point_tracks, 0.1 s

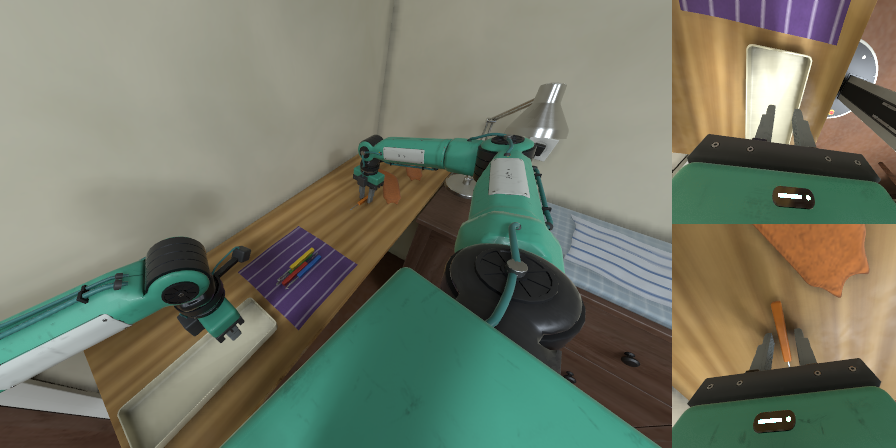R 120 -106 894, 0 70 71, 71 50 -50, 31. L -217 211 456, 0 71 70, 77 44 -45, 26. Base. Head -43 45. Camera 1395, 0 -71 -71
0: (368.1, 170.2, 0.809)
1: (360.1, 193.6, 0.907)
2: (370.1, 199.2, 0.882)
10: (204.4, 298.9, 0.372)
11: (235.1, 334.2, 0.446)
12: (222.5, 319.5, 0.466)
base: (0.000, 0.000, 0.000)
head: (-0.758, 0.784)

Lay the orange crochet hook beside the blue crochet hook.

0: (368.1, 170.1, 0.809)
1: (363.1, 195.2, 0.899)
2: (367.0, 197.4, 0.889)
10: (204.3, 298.9, 0.372)
11: (235.1, 334.2, 0.446)
12: (222.5, 319.5, 0.466)
head: (-0.756, 0.784)
